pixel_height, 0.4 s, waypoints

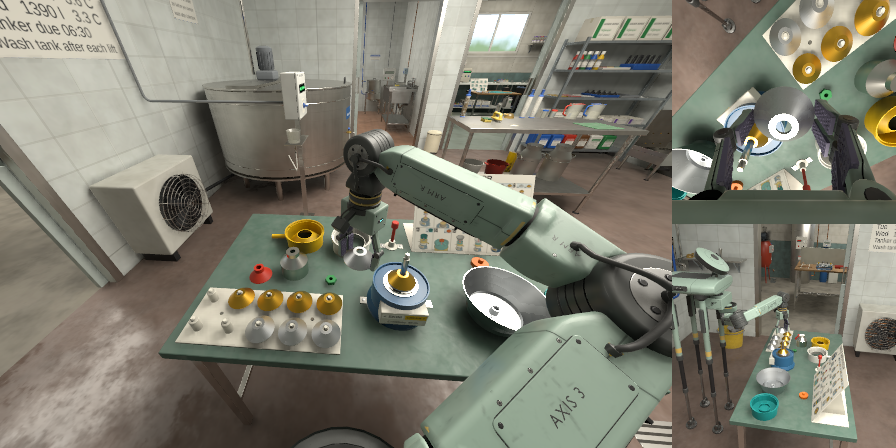R 56 372 391, -1 100 0, -73 0 69, 74. Base. Camera 587, 0 58 81, 100 0 0

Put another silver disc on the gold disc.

R404249214500500500494 B500500500
